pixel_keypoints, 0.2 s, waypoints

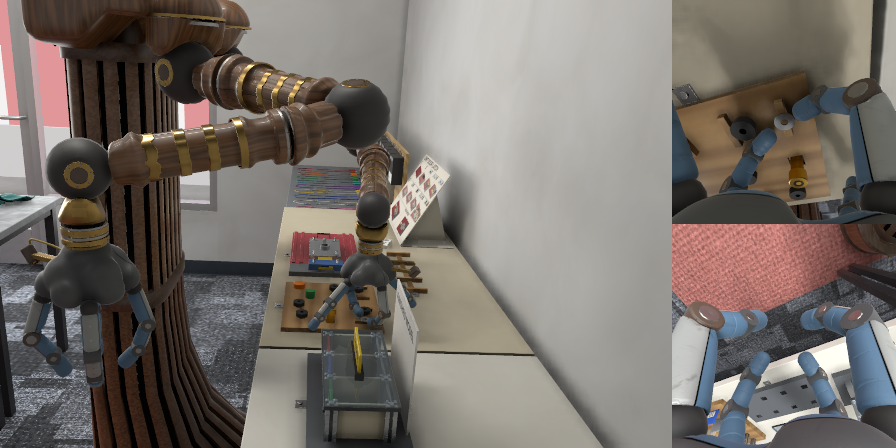R -349 198 821, -5 96 29, 93 -6 37, 60, tips 0 -40 179, 40 0 179, 0 40 179, -40 0 179. L 71 236 1390, -5 96 29, 51 28 -81, 33, tips 0 26 163, 145 0 158, 0 -26 163, -146 0 157. Base. Camera 644, 5 -96 -29

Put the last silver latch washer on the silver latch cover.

R254588500232707501287695499t500500500i500500501m500500501r500500501 L531574500533647503523636497t500495500i499500501m500505500r501500500 B500500500
